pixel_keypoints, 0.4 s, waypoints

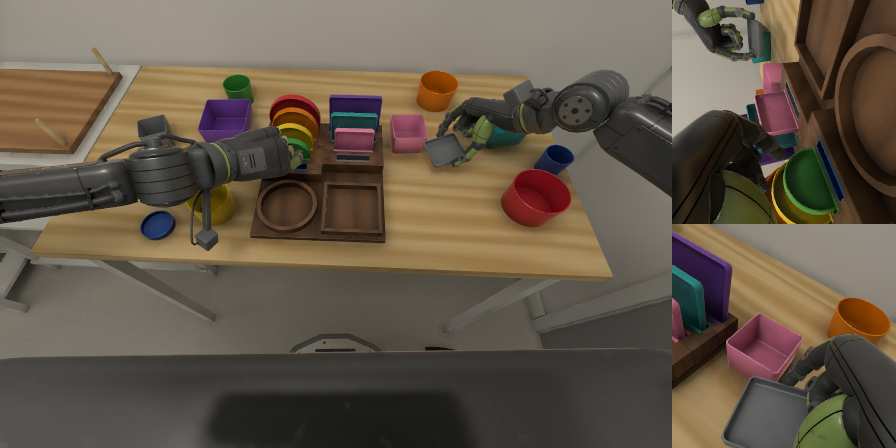R 227 -155 583, -39 51 77, -23 -86 46, 41, tips 15 9 124, 15 85 125, 6 45 63, -10 42 57, -22 42 51. L -114 -127 546, -4 -37 93, -100 9 -1, 49, tips 15 -3 125, 15 -90 126, 6 -44 73, -10 -40 65, -21 -39 59. Base. Head -1 61. Camera 508, 0 -49 -87

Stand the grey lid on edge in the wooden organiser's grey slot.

R617286408597381462582357441t500513499i501488500m500500500r500501500l500500500 L384355411383407436425389453t500501500i500498499m500500501r500500501l500500501 B500500500 E501500
